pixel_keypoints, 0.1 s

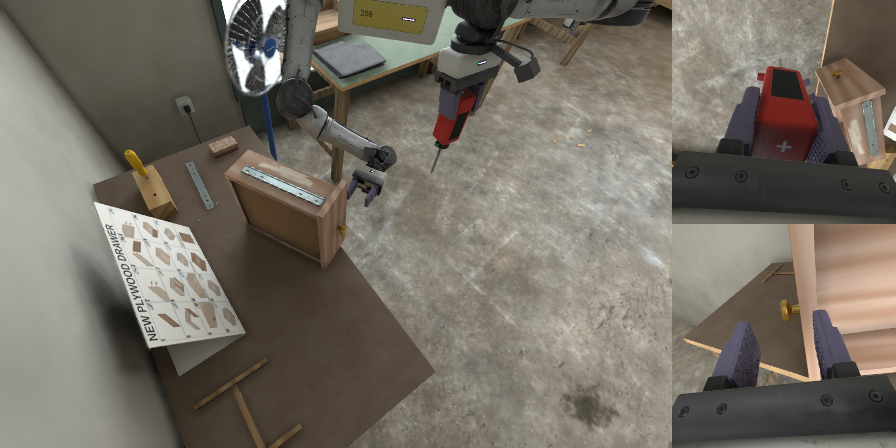R 67 -81 921, -47 74 -48, -88 -40 26, 50. L 233 -224 586, 8 65 75, -89 39 -24, 42. Base. Camera 1700, 5 -53 -85

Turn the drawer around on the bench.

R532434538525478540505465540 L637217498610328500631315496 B500500500
